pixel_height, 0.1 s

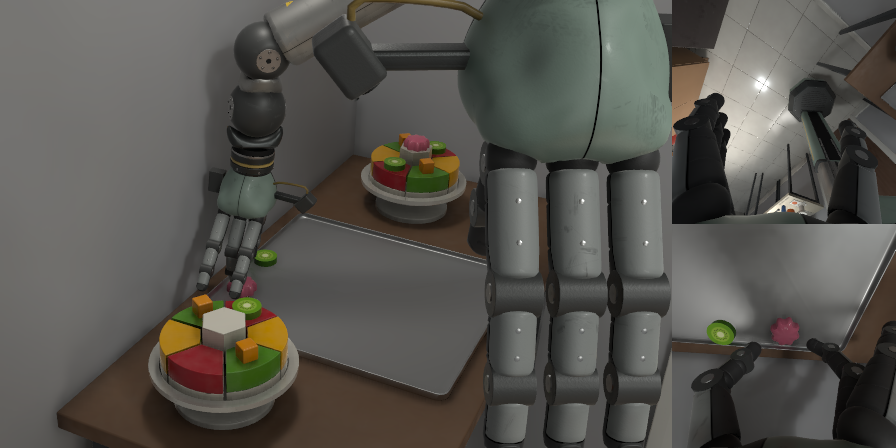R -104 688 1156, -8 100 -1, -24 -3 -97, 53, tips 0 -36 145, 23 103 129, 0 34 147, -23 103 129. L 92 226 347, 0 100 0, -6 0 100, 126, tips 0 76 145, 23 -74 147, 0 -74 147, -23 -74 147. Base. Camera 741, 2 47 88, 100 -4 0

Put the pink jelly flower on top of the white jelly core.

R243266042500500500499t500500500i500499500m500501500r500499500 L521307515 B500500500
